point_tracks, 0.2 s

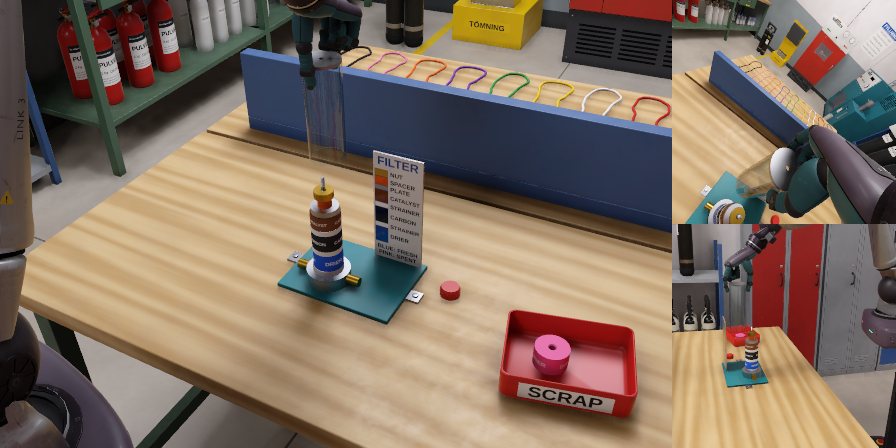R -19 -219 1017, 5 81 59, 45 -55 71, 35, tips 15 13 124, 14 80 125, 6 45 63, -10 42 56, -22 42 51. Base. Camera 762, -5 -81 -59
0: (315.5, -16.3, 0.946)
1: (312.3, 76.3, 0.997)
2: (330.1, 61.1, 1.036)
3: (0.015, 0.013, 0.124)
4: (0.014, 0.080, 0.125)
5: (0.006, 0.045, 0.063)
6: (-0.010, 0.042, 0.056)
7: (-0.022, 0.042, 0.051)
base: (0.000, 0.000, 0.000)

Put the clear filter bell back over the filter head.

0: (309.9, -22.9, 0.905)
1: (307.9, 71.8, 0.961)
2: (324.3, 61.3, 0.987)
3: (0.016, 0.028, 0.122)
4: (0.016, 0.065, 0.123)
6: (-0.010, 0.042, 0.057)
